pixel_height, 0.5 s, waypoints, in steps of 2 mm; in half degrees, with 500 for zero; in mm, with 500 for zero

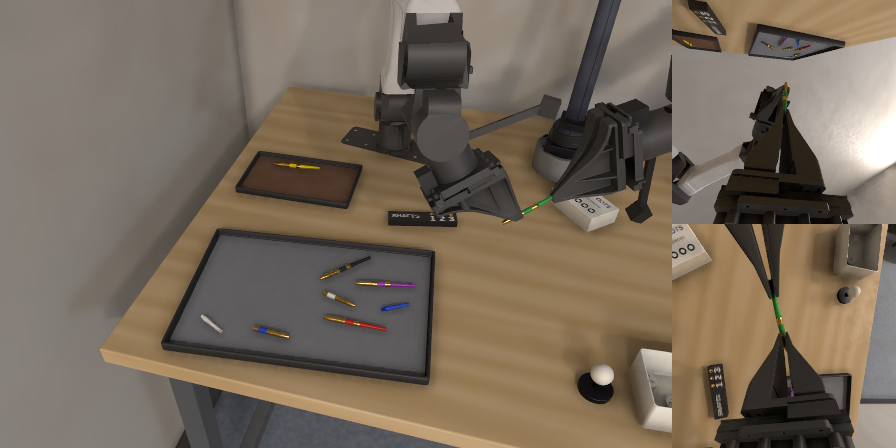R 234 475 590, 48 84 -24, 5 -30 -95, 6. L 291 456 599, -95 28 -16, 13 -14 -98, 4. Camera 1398, 0 64 77, 100 0 0

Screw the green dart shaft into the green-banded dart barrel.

R513211461500501502495 L559195471392560481496
